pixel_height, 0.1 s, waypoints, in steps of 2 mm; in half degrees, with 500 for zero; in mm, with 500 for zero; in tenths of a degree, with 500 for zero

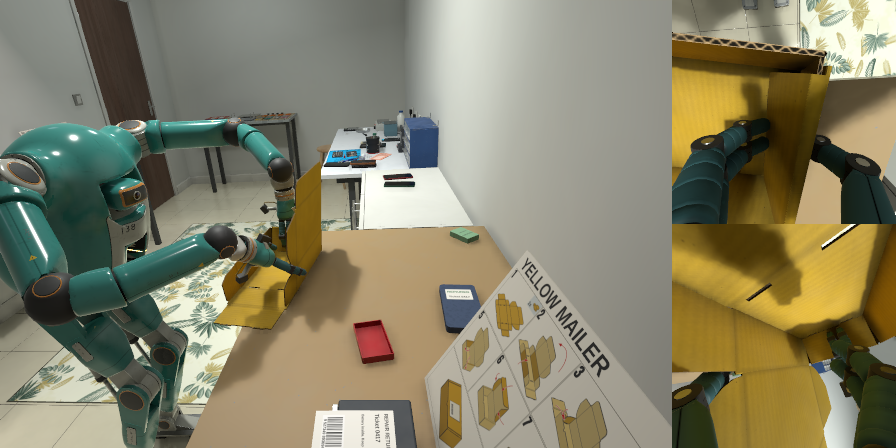R -167 481 897, 44 59 67, -73 -21 66, 103, tips 0 -61 146, 12 60 147, -12 60 146. L -175 526 1104, 4 100 -3, 19 2 98, 30, tips 0 23 144, 12 -23 146, -12 -24 146. Base. Camera 1357, -3 39 92, 100 7 0

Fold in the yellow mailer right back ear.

R284260438500500500501t500500500i500500500m500499500 L292241415499500501477t500490498i500509498m500508498 B500500500
